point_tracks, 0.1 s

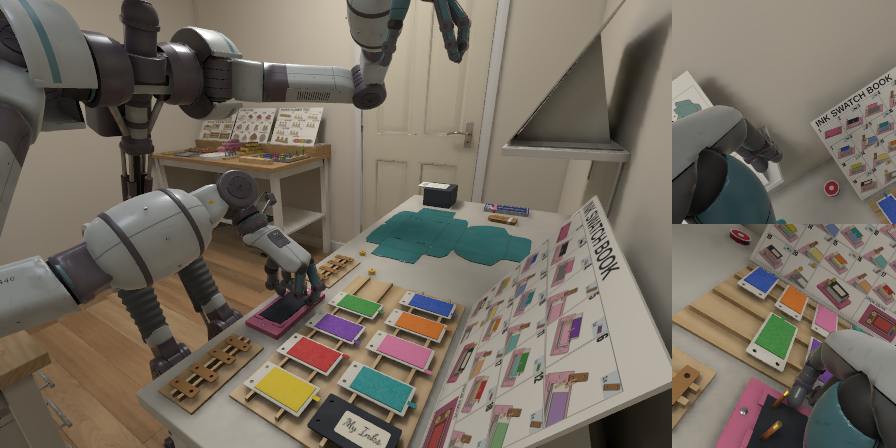R -90 160 691, 4 92 40, 83 19 -52, 32, tips 21 22 139, 24 94 140, 8 56 79. L 165 -338 639, 2 93 36, -84 -18 51, 119, tips 22 14 152, 30 -130 154, 6 -130 154. Base. Camera 412, -2 -93 -36
0: (288.2, 247.7, 0.644)
1: (284.4, 293.3, 0.705)
2: (303.0, 300.8, 0.678)
3: (0.021, 0.022, 0.139)
4: (0.024, 0.094, 0.140)
5: (0.008, 0.056, 0.079)
10: (422.3, -18.3, 0.597)
11: (385.6, 57.0, 0.675)
12: (453.6, 50.4, 0.604)
13: (0.022, 0.014, 0.152)
14: (0.030, -0.130, 0.154)
15: (0.006, -0.130, 0.154)
base: (0.000, 0.000, 0.000)

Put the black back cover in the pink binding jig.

0: (288.5, 241.5, 0.639)
1: (283.7, 287.7, 0.701)
2: (303.8, 295.6, 0.672)
3: (0.021, 0.021, 0.140)
4: (0.023, 0.098, 0.142)
10: (422.7, -18.4, 0.596)
11: (385.9, 57.0, 0.674)
12: (454.0, 50.4, 0.603)
